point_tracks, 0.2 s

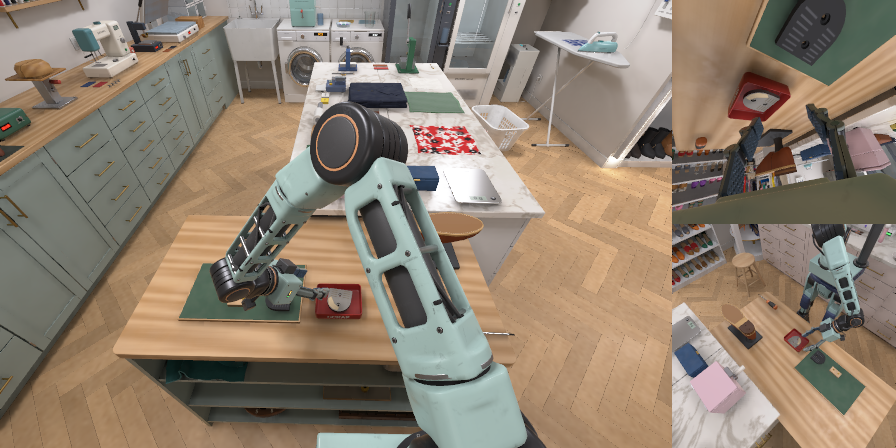R -66 157 794, 46 20 87, -72 -50 49, 77. Base. Camera 765, 0 -72 -69
0: (283.4, 280.3, 0.690)
1: (323.2, 292.5, 0.770)
2: (298.7, 271.1, 0.818)
base: (0.000, 0.000, 0.000)

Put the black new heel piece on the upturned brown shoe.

0: (268.9, 275.2, 0.699)
1: (311.2, 295.5, 0.761)
2: (293.4, 269.4, 0.823)
